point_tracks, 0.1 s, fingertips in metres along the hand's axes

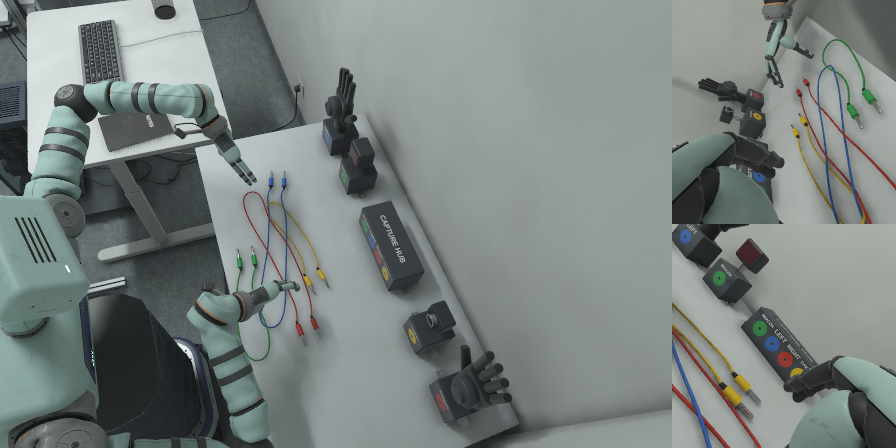R -141 176 1022, 20 34 92, 83 -55 2, 81, tips 13 -10 103, 18 89 104, 3 90 105. L -246 -142 1105, 19 40 90, -59 -68 43, 81, tips 13 10 103, 18 -89 104, 3 -90 105. Base. Camera 1872, 8 -50 -86
0: (257.9, 286.3, 0.912)
1: (258.5, 308.0, 1.021)
2: (293.6, 284.7, 1.023)
3 thumb: (0.013, -0.010, 0.103)
4 index: (0.018, 0.089, 0.104)
5 middle: (0.003, 0.090, 0.105)
10: (219.9, 141.9, 0.997)
11: (230.5, 156.3, 1.126)
12: (249.9, 180.6, 1.083)
13 thumb: (0.013, 0.010, 0.103)
14 index: (0.018, -0.089, 0.104)
15 middle: (0.003, -0.090, 0.105)
base: (0.000, 0.000, 0.000)

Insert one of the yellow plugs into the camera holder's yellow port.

0: (258.5, 285.3, 0.913)
1: (259.0, 307.1, 1.023)
2: (294.1, 283.9, 1.025)
10: (220.5, 141.4, 0.999)
11: (231.0, 155.8, 1.128)
12: (250.3, 180.1, 1.085)
15 middle: (0.003, -0.089, 0.105)
base: (0.046, 0.024, -0.011)
